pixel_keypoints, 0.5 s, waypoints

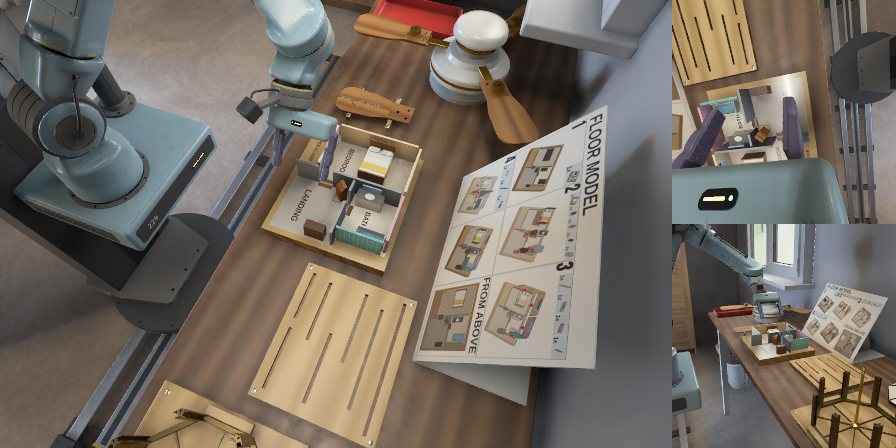R -92 -107 631, -22 88 43, -93 -32 18, 72. Base. Camera 688, 0 -50 -87

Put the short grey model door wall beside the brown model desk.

R438283496452407496403383496 B500500500
